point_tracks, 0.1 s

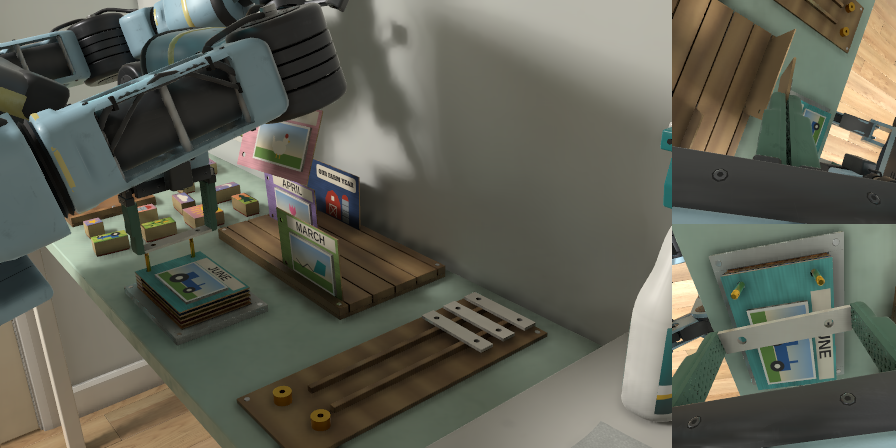R -227 12 1020, 4 92 40, 77 -28 57, 103. L -47 -163 1009, 16 96 -21, -66 -5 -75, 1. Base. Camera 1278, -5 -92 -39
0: (162.4, 150.3, 0.972)
1: (133.5, 245.0, 0.985)
2: (212.2, 219.5, 1.055)
10: (288.2, 28.2, 1.034)
11: (295.7, 105.0, 1.001)
12: (306.1, 107.5, 1.016)
base: (0.000, 0.000, 0.000)

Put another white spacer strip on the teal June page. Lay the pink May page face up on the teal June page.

0: (154.0, 151.2, 0.991)
1: (127.5, 242.7, 1.009)
2: (203.5, 219.6, 1.071)
10: (288.1, 28.2, 1.034)
11: (295.9, 105.0, 1.001)
12: (305.9, 107.5, 1.016)
